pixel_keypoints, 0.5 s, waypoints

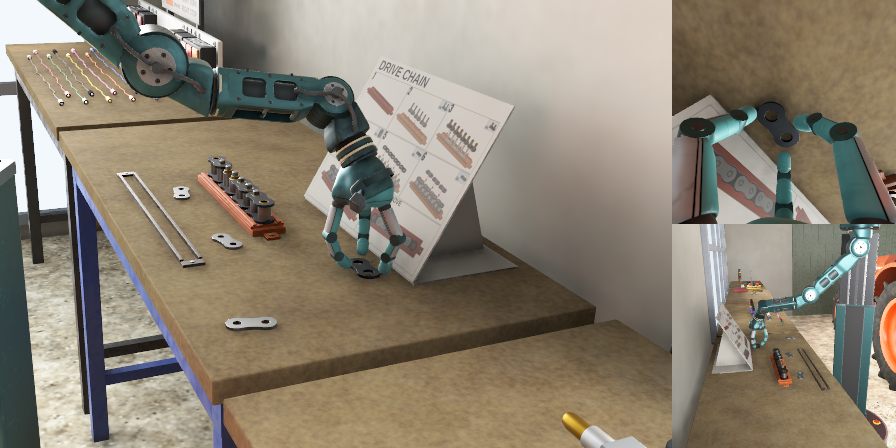R 37 51 1365, -4 94 35, -80 -24 55, 58, tips 0 -45 153, 19 11 153, -39 23 153. Base. Camera 551, 4 -93 -35

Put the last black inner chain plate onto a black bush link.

R526446502539563505506547499t500501500i491495500m508495500 B500500500
